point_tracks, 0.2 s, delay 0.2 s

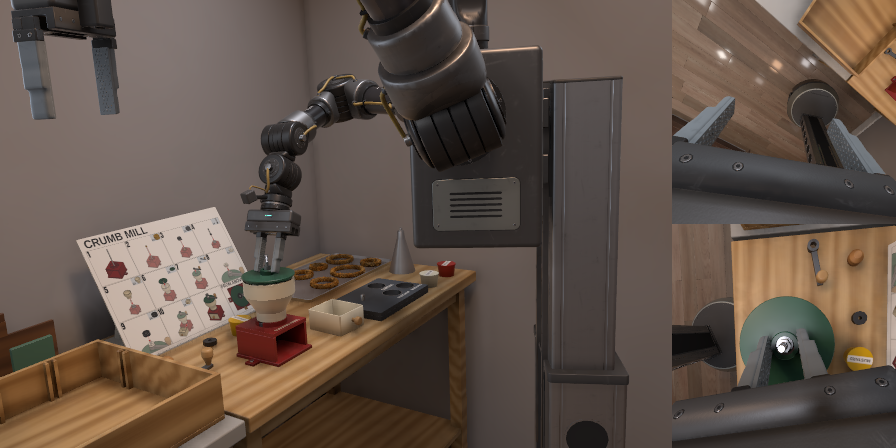R -146 91 1345, -12 97 -20, -91 -3 42, 30. L -276 -127 678, 6 98 20, 19 -21 96, 110. Base. Camera 539, -6 -98 -20
0: (273.8, 211.3, 1.369)
1: (276.4, 266.7, 1.334)
2: (255.9, 265.4, 1.355)
10: (61.5, -13.4, 0.655)
11: (110.1, 103.0, 0.741)
12: (38.9, 106.2, 0.616)
base: (0.000, 0.000, 0.000)

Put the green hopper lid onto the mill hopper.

0: (274.0, 214.3, 1.370)
1: (270.2, 269.4, 1.341)
2: (262.0, 268.8, 1.350)
10: (61.7, -13.5, 0.655)
11: (110.4, 102.9, 0.741)
12: (39.2, 106.1, 0.616)
